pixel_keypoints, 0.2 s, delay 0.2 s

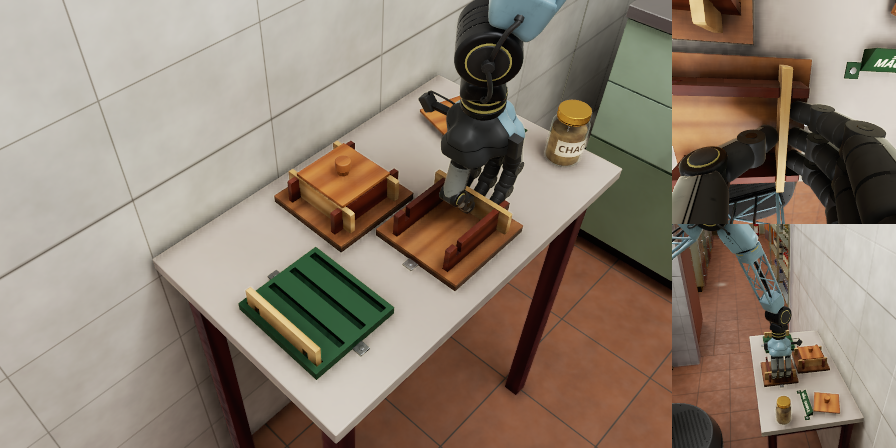R 212 -47 1019, 10 63 77, 71 -59 39, 8, tips 0 -18 176, 30 12 178, 0 12 178, -30 12 178. Camera 766, -3 -69 -73

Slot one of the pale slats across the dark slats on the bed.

R644350481630449481646428485t500496500i500507500m500507500r500507500
